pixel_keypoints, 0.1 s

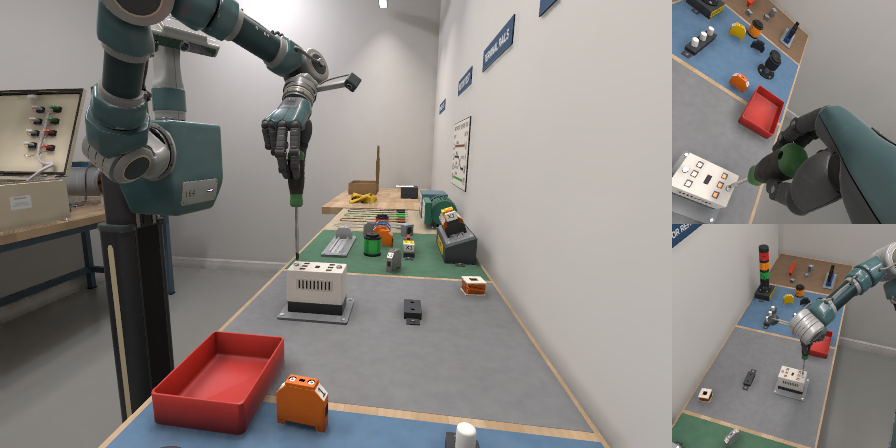R -74 -97 685, -2 99 16, -24 15 -96, 24, tips 15 27 124, 24 67 125, 6 66 125, -10 43 56, -22 42 51. Base. Camera 302, 0 -98 -19

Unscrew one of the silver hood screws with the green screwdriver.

R458318500461419490456420511t505524492i498486495m500491497r500500500l500500500 B500500500
